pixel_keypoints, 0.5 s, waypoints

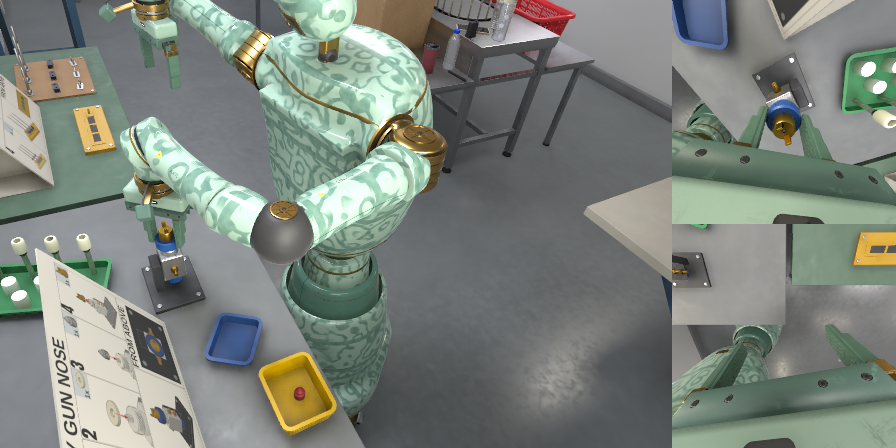R -379 -331 1088, -8 75 66, -65 -54 53, 110. L -326 26 962, -9 75 66, -98 -19 9, 45. Base. Camera 821, 9 -74 -66

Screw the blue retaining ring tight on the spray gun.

R317188500340290500313256500 L322444501330504518332533484 B500500500
